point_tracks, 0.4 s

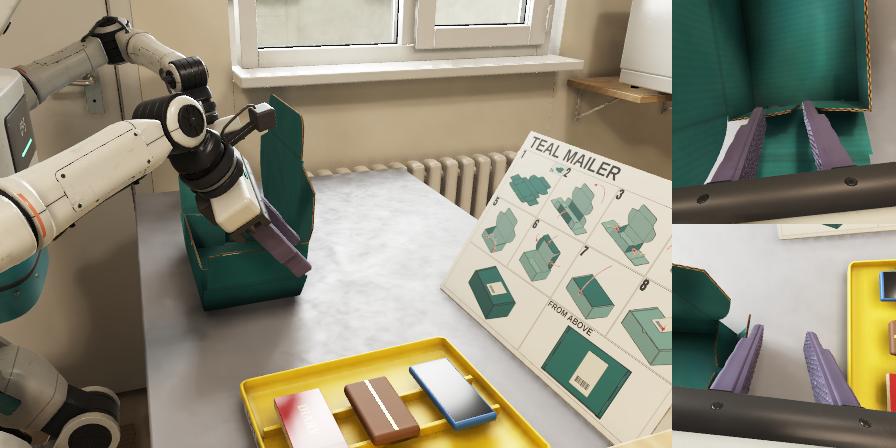R -58 39 807, 47 56 68, 31 61 -72, 48. L -207 -34 1150, 26 93 25, -91 32 -25, 44. Base. Camera 500, 0 -92 -39
0: (242.8, 199.8, 0.726)
1: (286.9, 235.7, 0.832)
2: (299.8, 267.8, 0.783)
10: (209.9, 146.4, 1.121)
11: (213.6, 210.7, 1.142)
12: (244.9, 200.4, 1.158)
base: (0.000, 0.000, 0.000)

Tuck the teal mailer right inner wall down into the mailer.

0: (230.9, 233.1, 0.786)
1: (287.5, 241.6, 0.890)
2: (299.4, 276.4, 0.847)
10: (210.8, 151.1, 1.125)
11: (213.5, 215.0, 1.148)
12: (245.0, 204.8, 1.164)
